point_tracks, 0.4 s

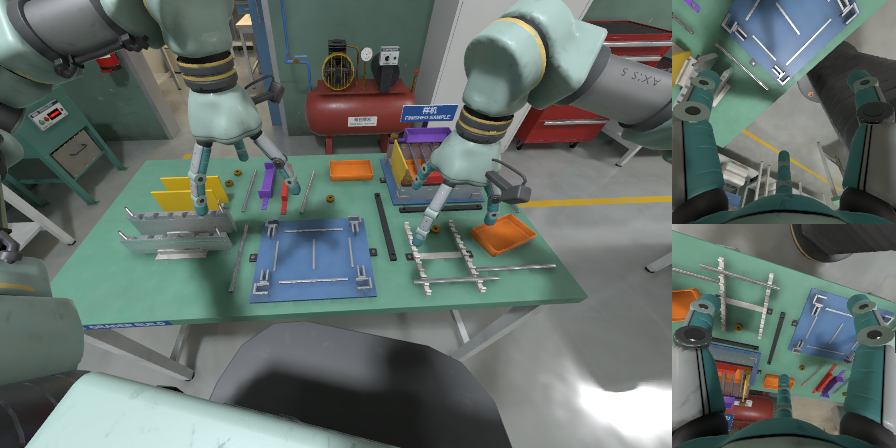R 187 -22 437, 0 66 75, -98 -15 13, 142, tips 0 -82 147, 71 41 147, -71 41 147. L -148 -71 411, 0 66 75, 98 14 -13, 142, tips 0 82 147, 71 -41 147, -71 -41 147. Base. Camera 1394, 0 -66 -75
0: (468.1, 151.2, 0.348)
1: (489.1, 217.4, 0.427)
2: (394.4, 204.4, 0.448)
3: (0.000, -0.082, 0.147)
4: (0.071, 0.041, 0.147)
5: (-0.071, 0.041, 0.147)
10: (221.1, 107.3, 0.321)
11: (292.8, 186.4, 0.400)
12: (201.8, 174.5, 0.421)
13: (0.000, 0.082, 0.147)
14: (0.071, -0.041, 0.147)
15: (-0.071, -0.041, 0.147)
base: (0.000, 0.000, 0.000)

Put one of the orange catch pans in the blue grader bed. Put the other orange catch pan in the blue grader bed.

0: (466.3, 151.0, 0.347)
1: (488.0, 217.4, 0.426)
2: (393.0, 204.5, 0.447)
10: (218.6, 107.7, 0.321)
11: (290.9, 186.7, 0.400)
12: (200.1, 174.9, 0.421)
base: (0.005, -0.005, -0.024)
